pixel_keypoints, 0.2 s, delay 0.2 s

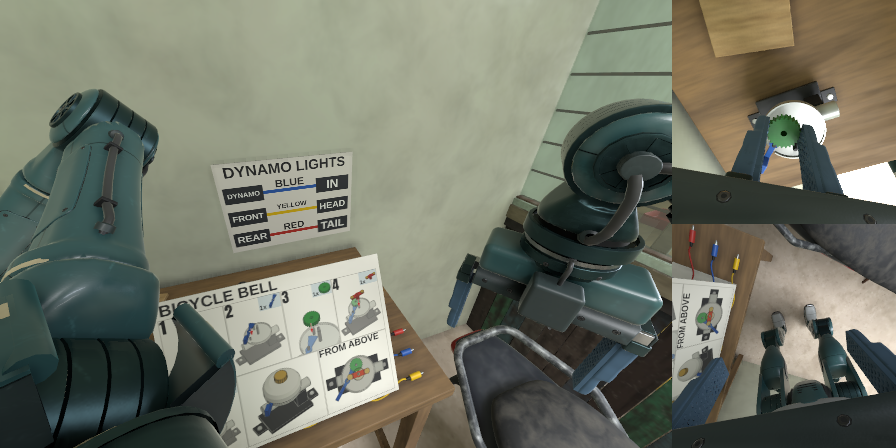R 194 131 273, 0 86 51, 79 31 -53, 110. L -500 282 423, 0 86 51, 97 12 -20, 28. Base. Camera 589, 0 -86 -51

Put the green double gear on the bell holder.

R724546501 L163697510215760514206757501 B500500500
